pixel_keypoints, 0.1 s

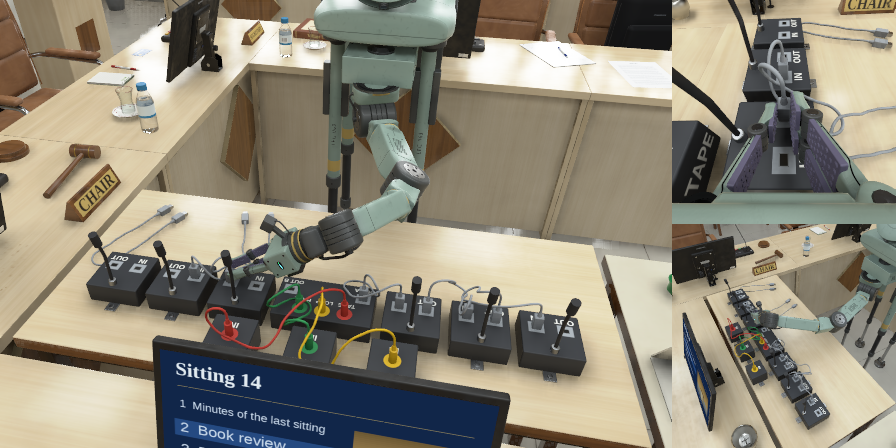R -199 95 1118, -85 33 42, 19 -55 81, 14. Base. Camera 827, 1 -80 -60

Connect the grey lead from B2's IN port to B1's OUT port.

R448552509401584516403575506 B500500500
